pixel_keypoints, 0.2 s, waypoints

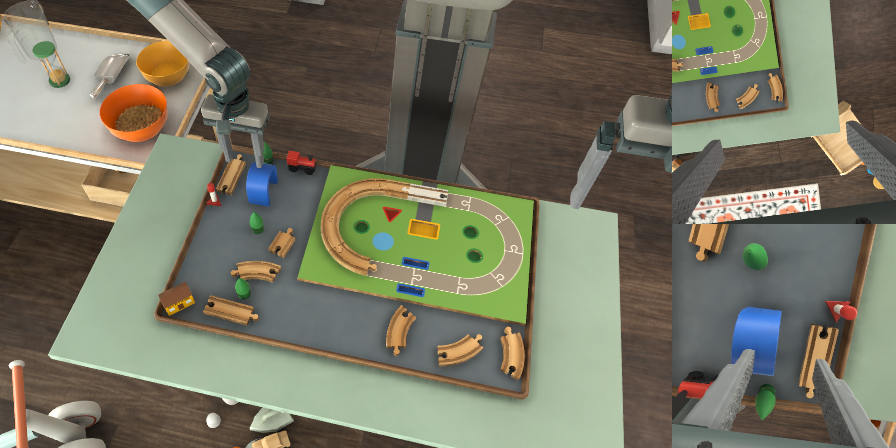R -207 -150 1391, 1 55 84, -97 -19 13, 62. L 383 -24 793, 1 54 84, 98 18 -12, 128. Base. Camera 1203, -1 -55 -84

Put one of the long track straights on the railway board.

R382344517405403516375393516 L836380500 B500500500
